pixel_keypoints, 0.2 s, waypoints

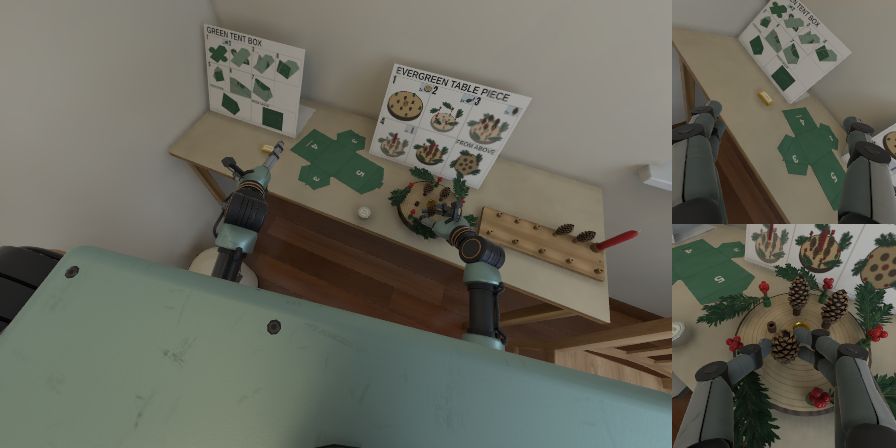R 298 -40 768, -14 -46 88, 98 -18 6, 23, tips 0 -20 145, 12 18 146, -12 22 146. L -211 -172 679, -12 -64 76, 83 -49 -28, 126, tips 0 75 145, 12 -74 147, -12 -74 147. Base. Camera 735, 0 -46 -89

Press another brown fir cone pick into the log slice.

R616506499590480500599478500t500526488i500480492m500479492 L418438501444382502405426501 B500500500
